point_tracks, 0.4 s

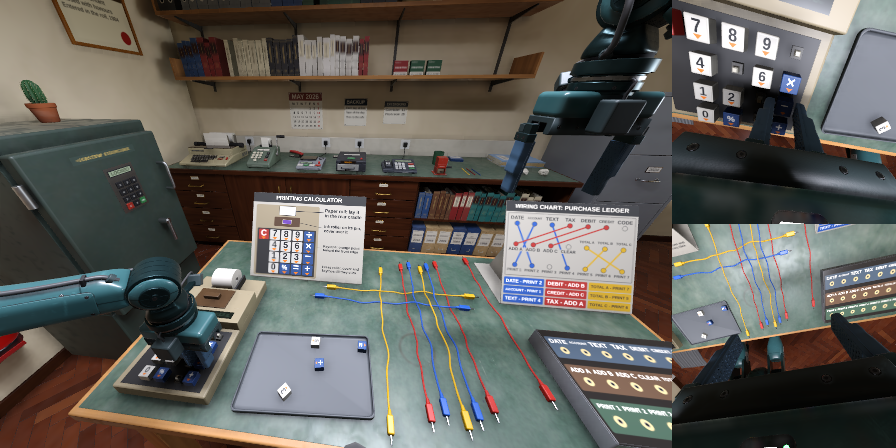R 325 -59 338, 0 86 51, 100 4 -6, 110. L -271 267 444, 0 86 51, 99 6 -9, 24. Base. Camera 1318, 0 -86 -51
0: (598.0, 91.4, 0.277)
1: (505.5, 182.5, 0.342)
2: (596.5, 184.8, 0.334)
10: (176.4, 319.0, 0.382)
11: (208.8, 358.9, 0.442)
12: (188.0, 356.4, 0.446)
base: (0.000, 0.000, 0.000)

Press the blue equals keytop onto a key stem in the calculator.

0: (597.5, 91.8, 0.277)
1: (505.2, 182.8, 0.342)
2: (596.1, 185.0, 0.334)
10: (184.8, 311.3, 0.377)
11: (217.1, 352.8, 0.436)
12: (194.6, 350.1, 0.441)
